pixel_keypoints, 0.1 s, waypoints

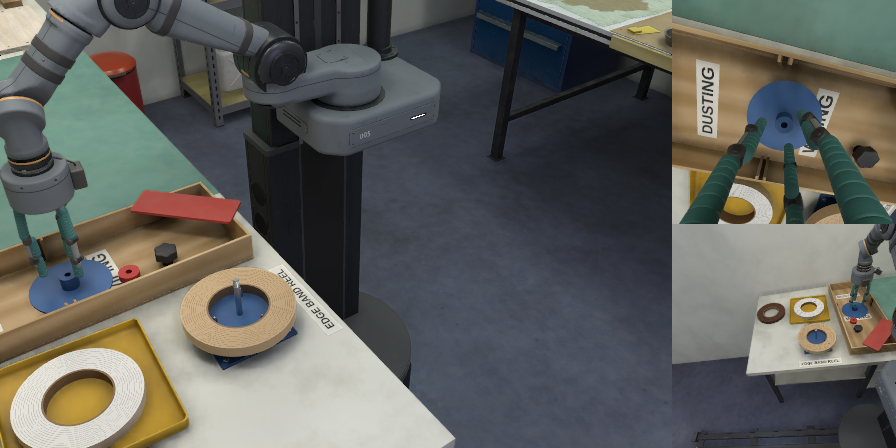R -477 68 1181, 0 80 60, 1 -60 80, 55. Base. Camera 833, 0 -80 -61

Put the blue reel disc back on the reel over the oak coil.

R213485507224587507237546507 B500500500
